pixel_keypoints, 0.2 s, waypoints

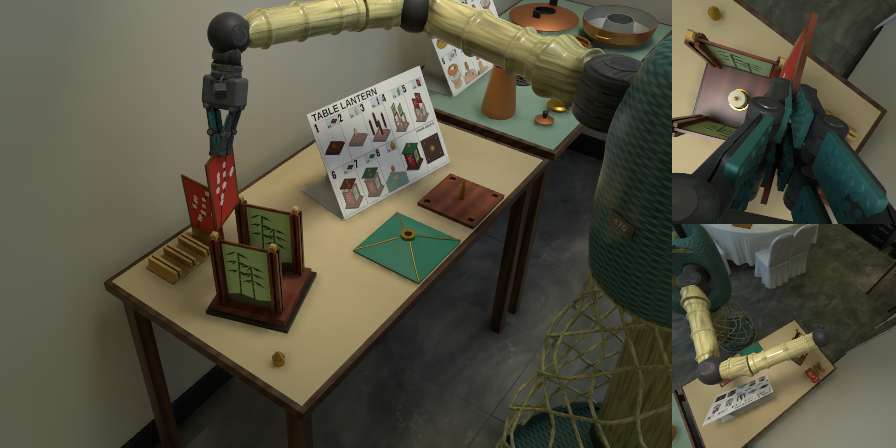R -240 -160 1509, -12 96 27, -95 -19 25, 3. Base. Camera 1222, -1 -78 -63

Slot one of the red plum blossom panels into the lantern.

R390307505389393506382392505 B500500500
